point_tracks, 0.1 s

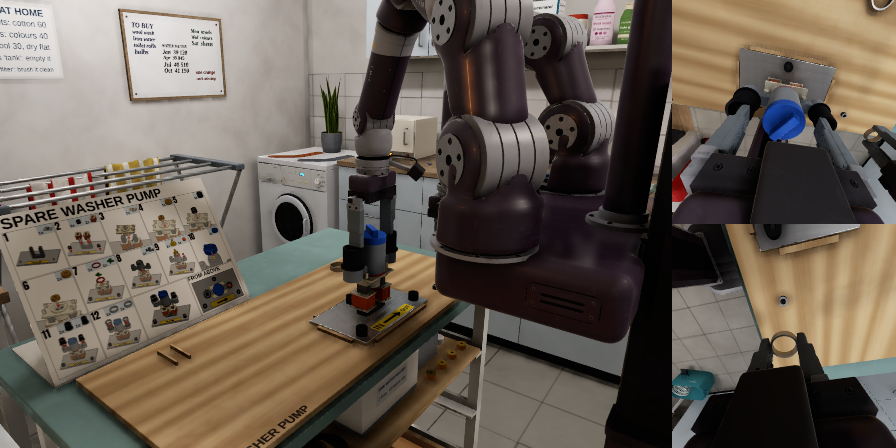R 263 56 1120, 1 96 28, -78 -17 61, 37. L 72 19 956, 1 96 29, 63 -23 74, 94. Base. Camera 482, -1 -96 -29
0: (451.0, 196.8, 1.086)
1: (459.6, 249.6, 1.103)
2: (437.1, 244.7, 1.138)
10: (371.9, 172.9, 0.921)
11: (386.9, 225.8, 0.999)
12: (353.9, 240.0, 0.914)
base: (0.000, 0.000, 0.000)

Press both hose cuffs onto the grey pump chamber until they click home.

0: (450.9, 196.7, 1.087)
1: (457.0, 248.9, 1.107)
2: (439.5, 245.2, 1.134)
10: (372.5, 177.5, 0.924)
11: (387.3, 230.2, 1.001)
12: (354.3, 244.5, 0.916)
